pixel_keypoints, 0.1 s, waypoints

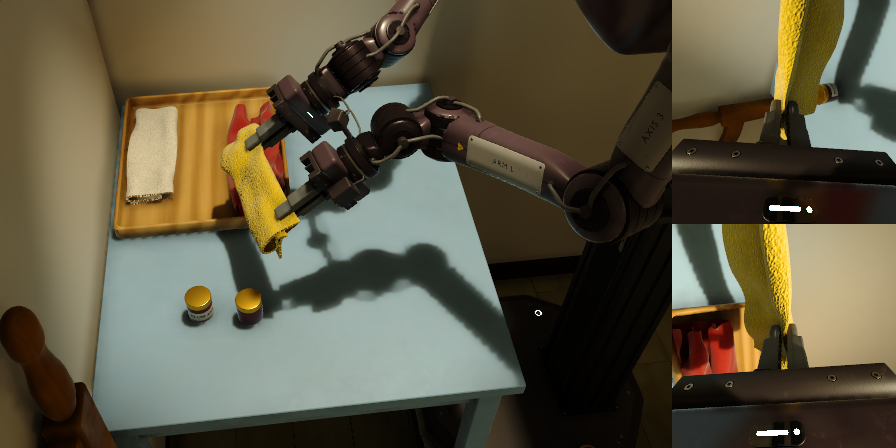R -133 -130 1245, -79 58 22, -52 -43 -73, 6. L -76 -16 1144, -79 58 22, 50 39 78, 6. Base. Camera 1039, 0 -66 -75

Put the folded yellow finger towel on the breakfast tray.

R454303495406380496393366493 L493399495436477493428469496 B500500500
